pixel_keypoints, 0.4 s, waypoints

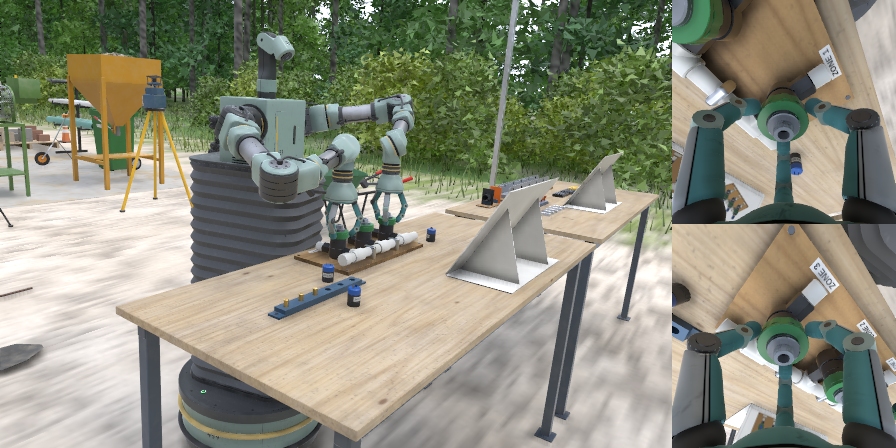R 9 22 1550, -6 97 24, 42 -20 89, 56, tips 0 -38 147, 31 17 146, -29 19 146. L 168 -18 1751, -6 97 24, -72 -21 66, 56, tips 0 36 146, 31 -20 147, -30 -18 146. Base. Camera 484, 6 -97 -24

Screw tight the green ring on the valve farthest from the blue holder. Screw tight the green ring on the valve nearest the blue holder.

R505450500496515496508505503t500494500i505504500m494502500 L553437500540486502560495498t500506500i505499500m494496500 B500500500
